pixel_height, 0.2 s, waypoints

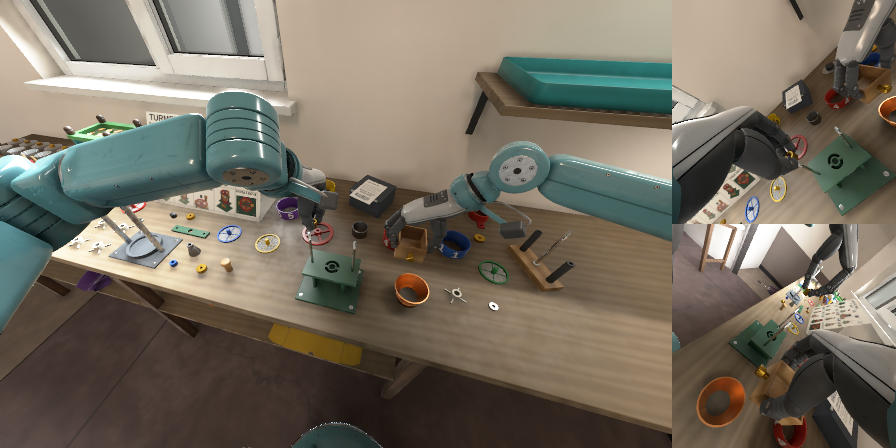R 160 367 307, -1 100 1, -96 -1 27, 56, tips 16 9 125, 21 80 125, 4 81 125. L -45 293 303, 0 100 0, -28 0 -96, 6, tips 15 -36 124, 23 -58 126, 6 -56 125. Base. Head 0 45. Camera 522, 0 71 71, 100 0 0

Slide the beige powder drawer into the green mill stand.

R410243155500500500485t500508500i500496499m500497499 L312219229500500500494t502491497i499507498m500503499
